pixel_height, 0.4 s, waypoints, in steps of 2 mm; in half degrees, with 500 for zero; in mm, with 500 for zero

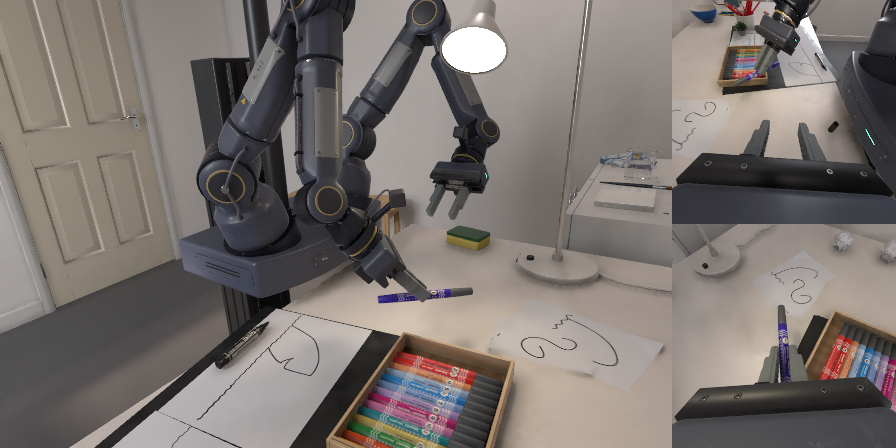R 115 344 613, 68 73 4, 7 -1 -100, 13. L 204 283 832, -52 58 -63, -75 3 66, 40. Camera 1179, -2 34 94, 100 7 0

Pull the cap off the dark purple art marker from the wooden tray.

R408274417501464500487 L443229432510505493500
